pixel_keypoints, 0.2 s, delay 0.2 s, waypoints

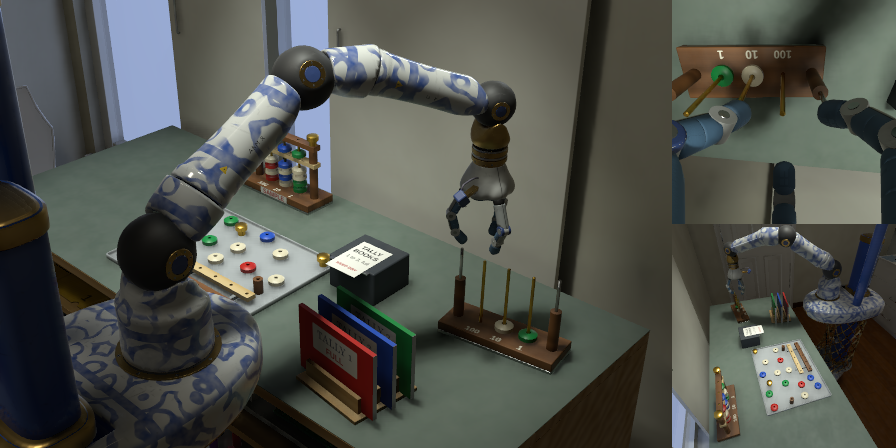R 259 23 1640, 2 87 49, -40 -45 80, 55, tips 0 -35 147, 31 18 147, -31 18 146. Base. Camera 1029, -1 -87 -49

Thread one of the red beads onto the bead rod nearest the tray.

R584418534593522532572492534t500500500i500500500m500500500 B500500500
